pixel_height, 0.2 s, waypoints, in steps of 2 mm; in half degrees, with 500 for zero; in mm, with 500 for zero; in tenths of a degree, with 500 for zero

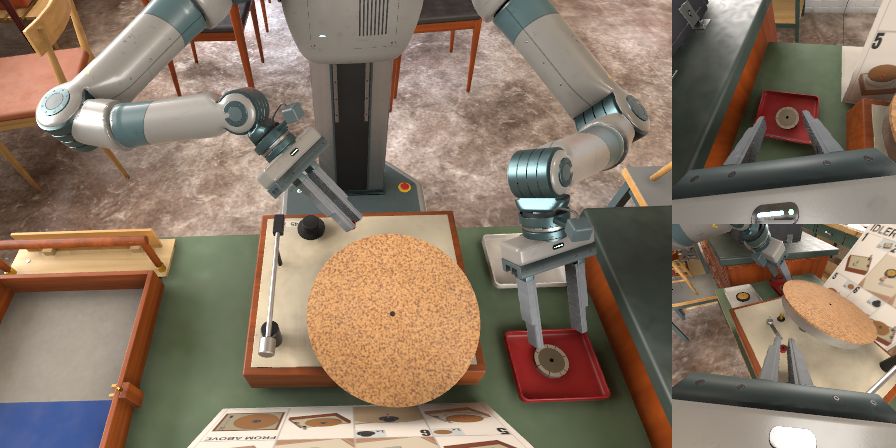R 4 607 459, 67 57 -47, -57 1 -82, 13. L 329 665 273, 20 77 -61, -95 0 -32, 68. Base. Camera 1514, -3 80 60, 100 4 0

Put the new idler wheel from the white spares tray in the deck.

R350219454500500500487 L546293426500507500500 B500500500
